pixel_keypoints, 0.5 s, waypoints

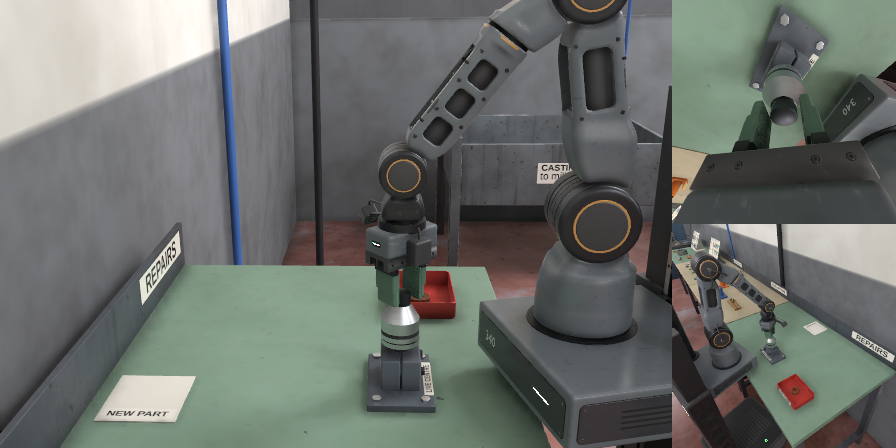R 97 101 1117, 1 95 32, 80 -20 57, 38. Base. Camera 603, -1 -95 -31

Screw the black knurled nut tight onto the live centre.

R565486500559602509567596492 B500500500
